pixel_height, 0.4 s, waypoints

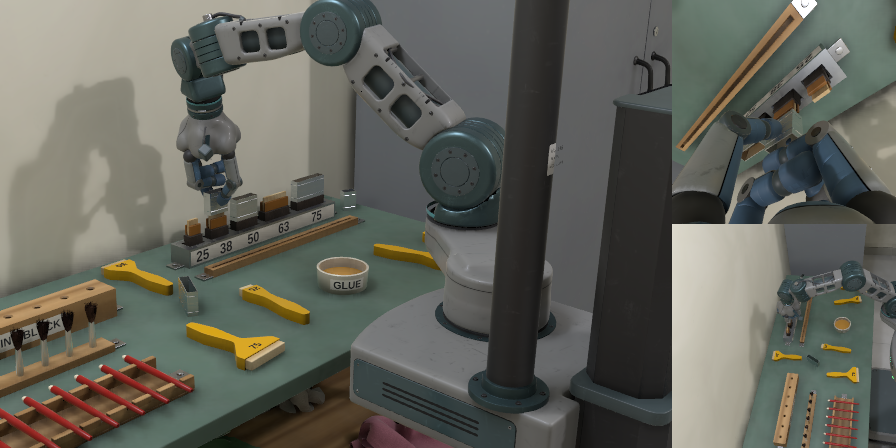R -203 504 1617, 5 97 24, -77 -12 63, 13, tips 0 -16 157, -15 0 128, 0 15 160, 23 0 97. Base. Camera 615, 1 33 95, 100 -2 0

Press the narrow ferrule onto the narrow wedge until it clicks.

R214198101500500500488t500510495i497500497m500485493r501500502 B500500500
